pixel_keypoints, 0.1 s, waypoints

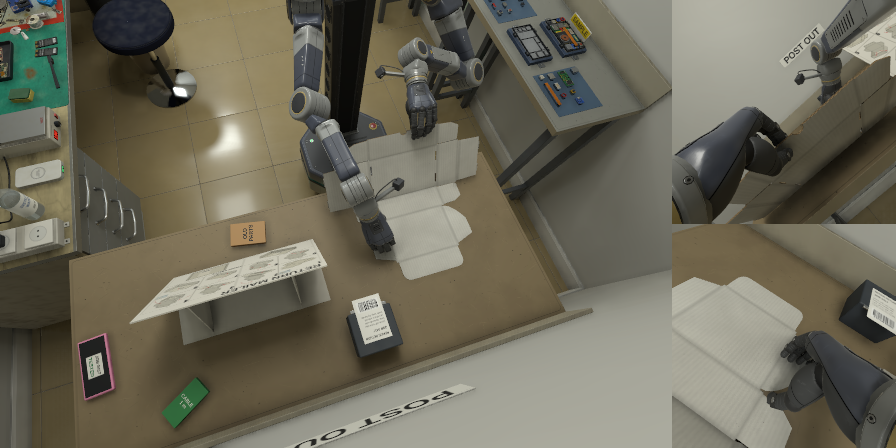R 144 20 1015, 15 4 99, 42 90 -10, 60, tips 15 9 125, 21 84 126, 4 84 125, -13 88 121, -28 87 109. L 234 -265 985, 9 86 50, -3 -50 87, 0, tips 16 -41 122, 20 -53 125, 6 -51 124, -13 -48 122, -28 -51 109. Base. Camera 983, 3 -35 -94

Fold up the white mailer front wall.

R543508513538489511550528512t500499500i500500500m500500500r498496501l500500500 L583309474578369488581375481t501473486i500521490m499510495r501503498l501500500 B501500500
